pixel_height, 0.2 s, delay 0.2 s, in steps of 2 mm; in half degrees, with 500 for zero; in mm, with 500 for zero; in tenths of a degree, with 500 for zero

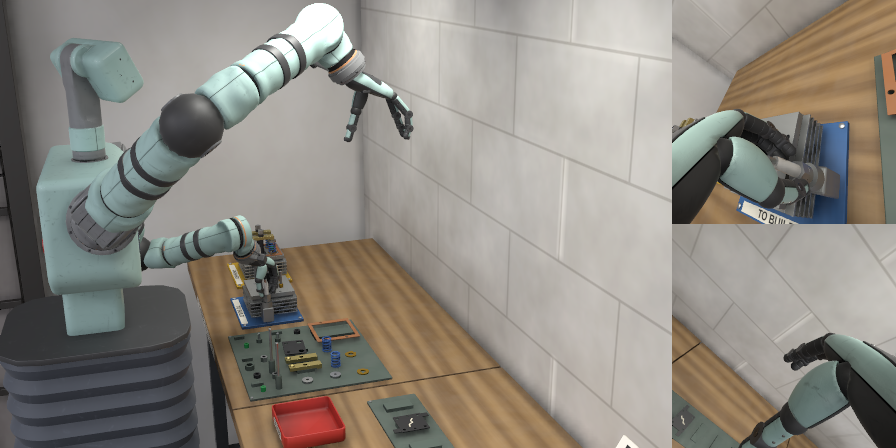R 61 292 1413, 0 100 0, 97 0 24, 81, tips 13 -10 103, 18 89 104, 3 90 105. L -195 791 1941, 1 100 -2, -50 -1 -86, 26, tips 13 -20 104, 20 -59 105, 5 -58 105. Base. Camera 1756, -1 30 95, 100 3 0

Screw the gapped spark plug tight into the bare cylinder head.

R375133732500500500500 L265291483502489501501t500499500m500499500 B500500500
